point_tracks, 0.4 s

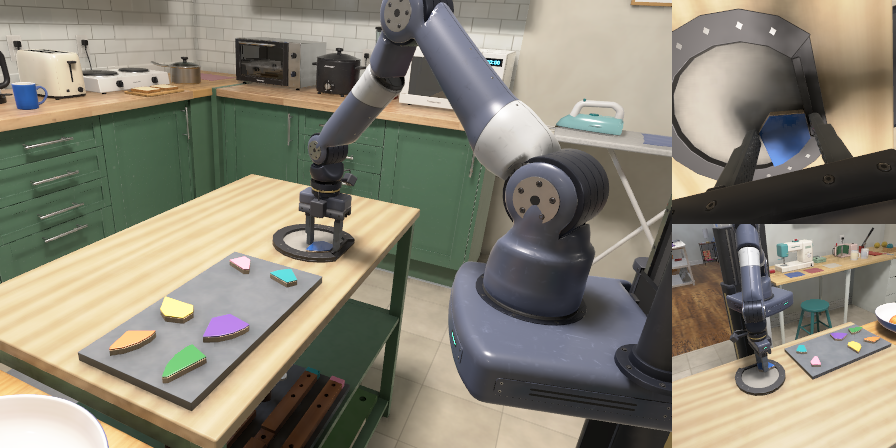R -30 42 1113, -6 92 39, 91 21 -36, 56. Base. Camera 1306, 6 -92 -40
0: (324.6, 192.4, 1.066)
1: (307.6, 237.4, 1.127)
2: (337.1, 244.6, 1.099)
base: (0.000, 0.000, 0.000)

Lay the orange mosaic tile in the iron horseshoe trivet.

0: (319.4, 179.2, 1.035)
1: (302.5, 225.9, 1.097)
2: (332.1, 233.5, 1.067)
